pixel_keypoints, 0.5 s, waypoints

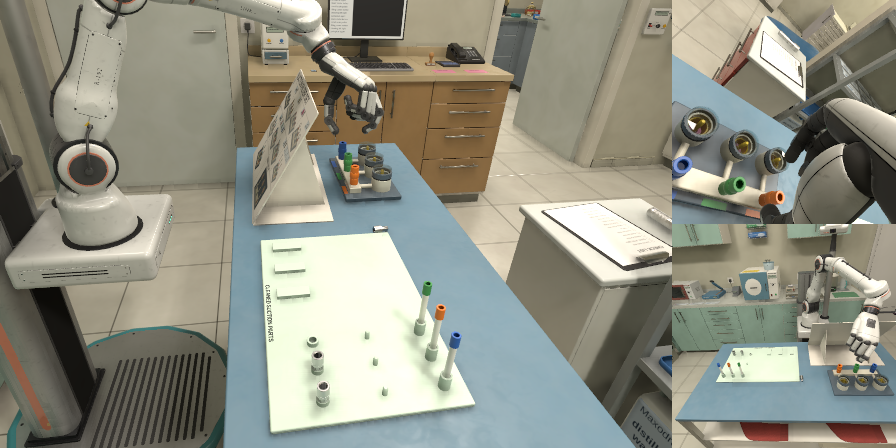R 40 -244 1152, -6 95 32, 99 9 -7, 37, tips 22 24 171, 22 104 163, 9 62 106, -14 57 94, -30 55 84. Base. Camera 541, 4 -85 -52

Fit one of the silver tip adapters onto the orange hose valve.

R526297432517373433530371447t502517484i502488493m500500500r500500500l500500500 B500500500
